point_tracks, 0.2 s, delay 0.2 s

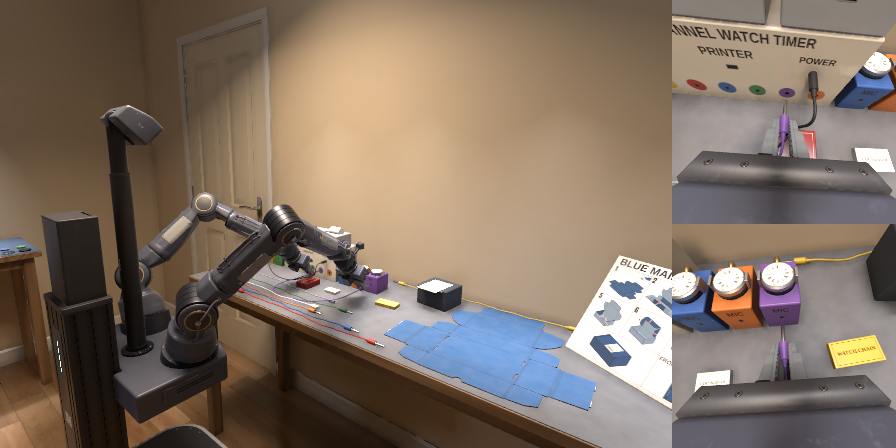R 97 235 1438, 40 65 64, 77 14 -62, 12. L -110 201 1602, 46 57 68, 77 13 -63, 12. Base. Camera 560, 1 -98 -20
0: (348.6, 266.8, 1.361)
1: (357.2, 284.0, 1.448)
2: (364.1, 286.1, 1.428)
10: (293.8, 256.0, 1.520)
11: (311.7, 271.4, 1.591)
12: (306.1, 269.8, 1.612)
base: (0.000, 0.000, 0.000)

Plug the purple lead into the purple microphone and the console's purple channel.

0: (351.7, 265.6, 1.375)
1: (361.2, 283.2, 1.459)
2: (365.5, 284.4, 1.446)
10: (297.3, 255.2, 1.533)
11: (313.8, 270.1, 1.608)
12: (310.4, 269.1, 1.621)
